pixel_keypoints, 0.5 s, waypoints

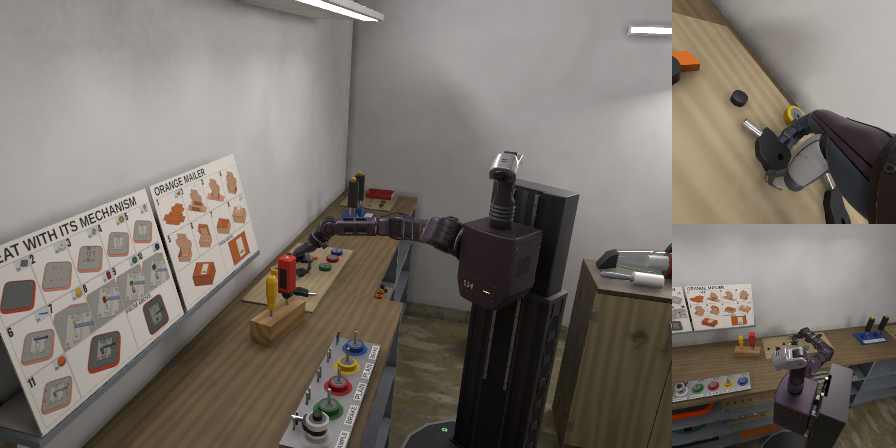R -132 174 1964, -5 95 32, -100 -5 2, 35, tips 12 15 104, 20 62 105, 6 62 105, -9 34 55, -18 33 49. Base. Camera 817, 4 -95 -32

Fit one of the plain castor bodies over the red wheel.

R468511493472557493462555494t502523494i499489498m499489497r500500497l501500496
